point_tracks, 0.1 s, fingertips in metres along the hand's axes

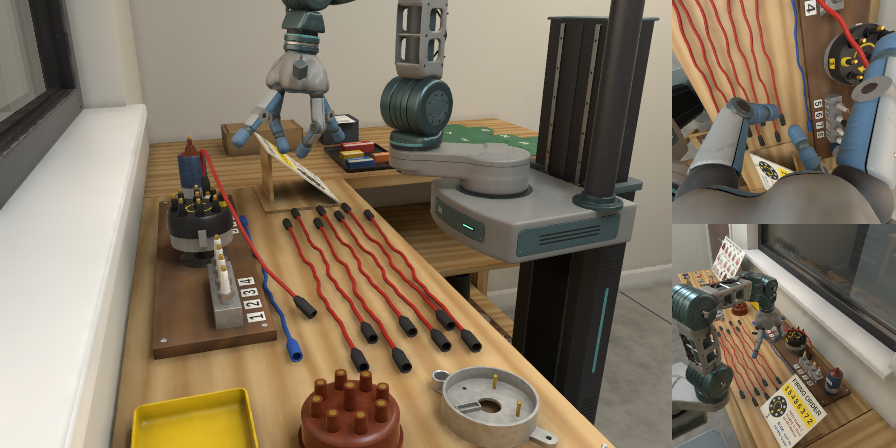R -76 -137 1013, -11 96 27, -75 -26 61, 23, tips 0 -21 157, 124 0 138, 0 21 157, -124 0 138. Base. Camera 1283, -2 -93 -36
0: (297.7, 75.7, 0.980)
1: (300.5, 147.7, 1.000)
2: (283.2, 143.4, 1.026)
3 thumb: (0.000, -0.021, 0.157)
4 index: (0.124, 0.000, 0.138)
5 middle: (0.000, 0.021, 0.157)
6 ring: (-0.124, 0.000, 0.138)
base: (0.000, 0.000, 0.000)

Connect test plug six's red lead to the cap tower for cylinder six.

0: (299.8, 84.9, 0.945)
1: (303.6, 159.2, 0.967)
2: (282.5, 154.8, 0.986)
4 index: (0.124, 0.000, 0.139)
5 middle: (0.000, 0.022, 0.157)
6 ring: (-0.123, 0.000, 0.139)
